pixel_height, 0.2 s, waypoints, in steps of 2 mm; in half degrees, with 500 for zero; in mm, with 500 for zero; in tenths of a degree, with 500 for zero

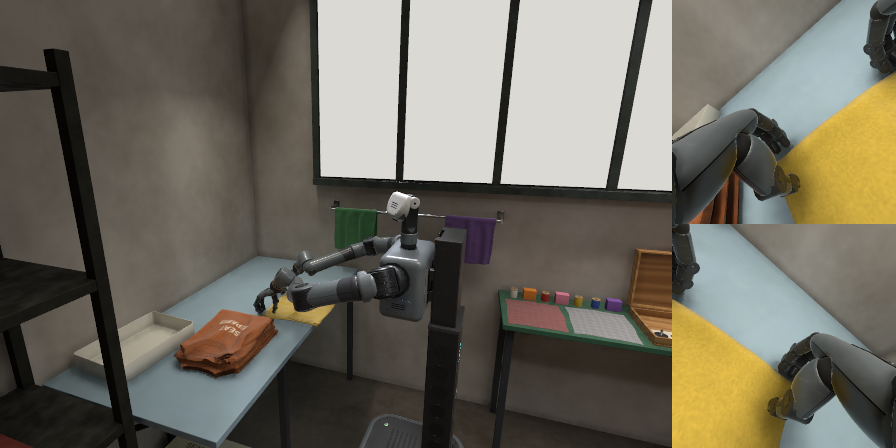R -263 855 1821, 1 100 0, -94 1 34, 42, tips 17 18 124, 26 76 124, 6 76 124, -15 76 121. L -331 851 1623, -1 100 0, 94 1 -35, 42, tips 16 -18 123, 26 -75 124, 6 -76 124, -15 -76 121. Base. Camera 1680, 0 26 97, 100 1 0

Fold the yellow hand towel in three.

R287292410t500501500i500499500m500500500r500500500 L267310412500500500501t500501500i500501500r500500500
